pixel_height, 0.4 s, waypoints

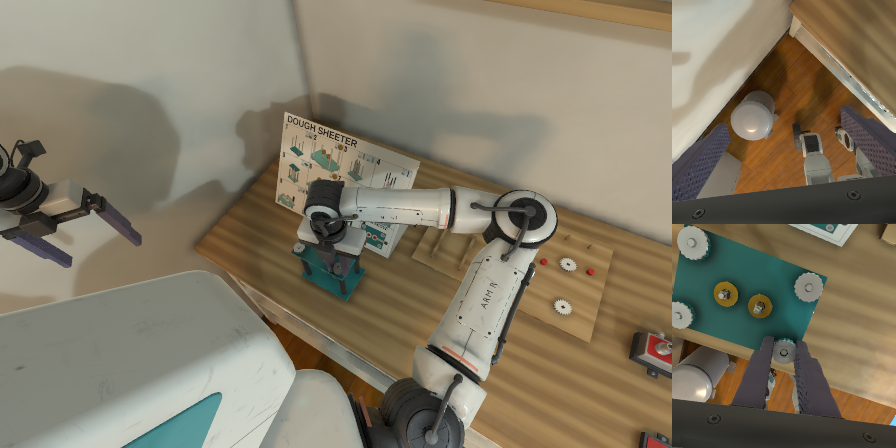R -65 715 342, 0 100 0, 93 0 -36, 24. L -523 542 322, 0 100 0, 95 0 30, 128. Base. Camera 890, -8 84 54, 100 10 0

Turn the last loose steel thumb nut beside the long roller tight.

R338267175500602500476 L100248348 B500500500
